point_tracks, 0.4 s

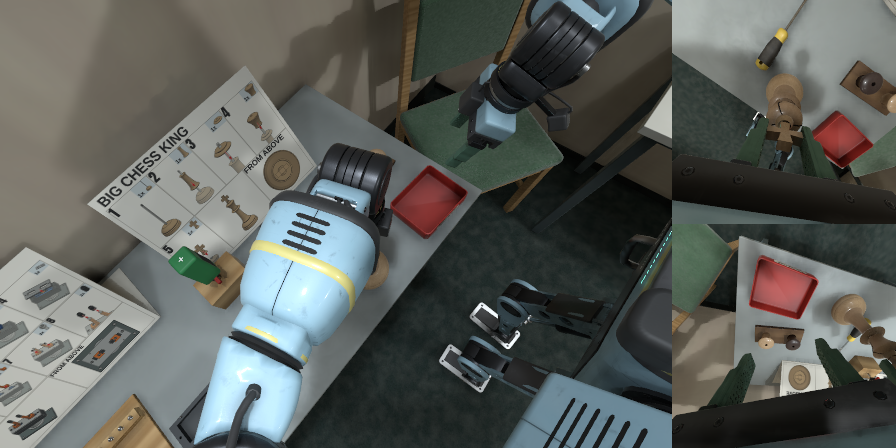R 214 -149 580, -22 30 93, -22 91 -34, 76. L 48 25 569, 12 38 92, 28 -90 33, 39. Base. Camera 762, -12 -37 -92
0: (502.2, 95.1, 0.469)
1: (457.8, 118.0, 0.597)
2: (452.7, 162.5, 0.564)
10: (358.7, 209.1, 0.459)
11: (366.8, 222.4, 0.579)
12: (358.2, 253.2, 0.560)
base: (0.000, 0.000, 0.000)

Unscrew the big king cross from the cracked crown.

0: (502.2, 95.0, 0.469)
1: (457.8, 117.9, 0.597)
2: (452.7, 162.4, 0.564)
10: (359.2, 209.0, 0.459)
11: (355.6, 228.0, 0.578)
12: (369.8, 247.4, 0.561)
